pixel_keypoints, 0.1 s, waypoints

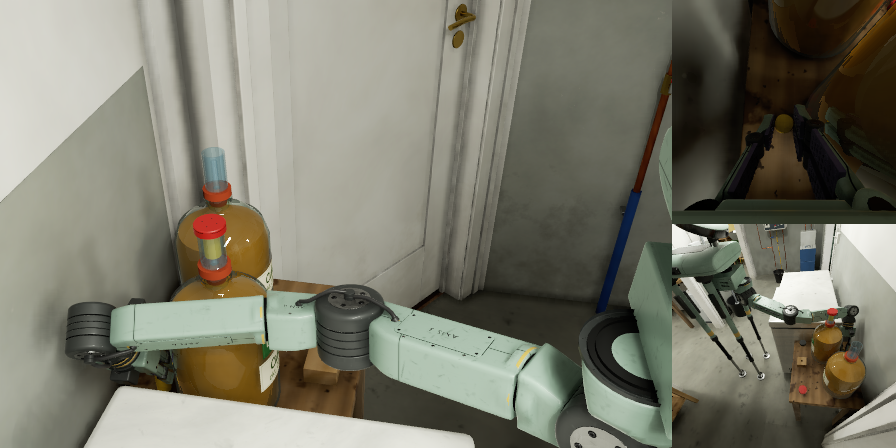R -306 249 1187, 15 40 90, 98 3 -17, 24. Base. Camera 945, 0 -82 -57

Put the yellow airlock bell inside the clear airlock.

R287670484311696484322698487 B500500500
